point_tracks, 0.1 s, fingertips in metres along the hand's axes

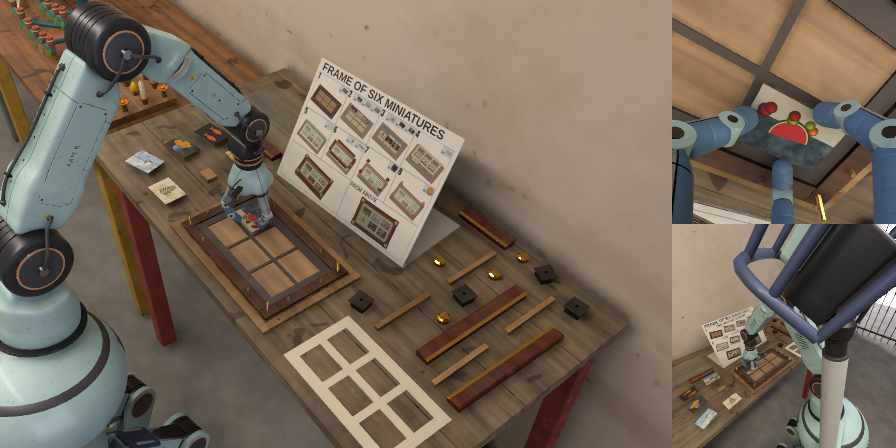R -183 -20 1530, -2 72 69, -61 -56 56, 51, tips 0 -31 146, 30 16 147, -31 16 147. Base. Camera 1075, 1 -72 -69
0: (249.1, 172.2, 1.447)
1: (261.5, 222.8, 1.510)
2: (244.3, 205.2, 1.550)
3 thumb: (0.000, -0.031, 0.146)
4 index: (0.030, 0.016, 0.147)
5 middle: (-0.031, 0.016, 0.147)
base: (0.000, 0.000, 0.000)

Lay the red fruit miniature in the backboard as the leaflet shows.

0: (248.9, 173.0, 1.448)
1: (259.5, 221.6, 1.516)
2: (245.9, 207.8, 1.547)
3 thumb: (0.000, -0.028, 0.146)
4 index: (0.024, 0.013, 0.145)
5 middle: (-0.024, 0.014, 0.145)
